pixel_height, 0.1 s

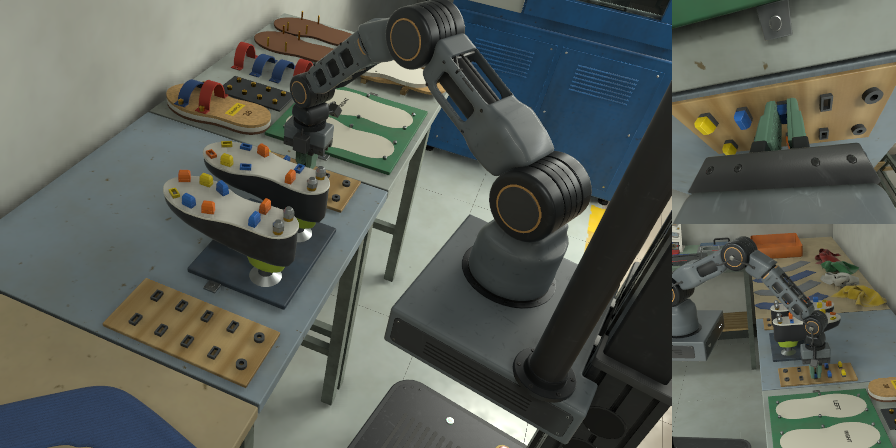R 17 801 1134, 1 100 -1, 92 -1 -39, 11. Base. Camera 830, 7 65 76, 99 -10 0

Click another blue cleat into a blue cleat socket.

R306161034500500500489 B500500500
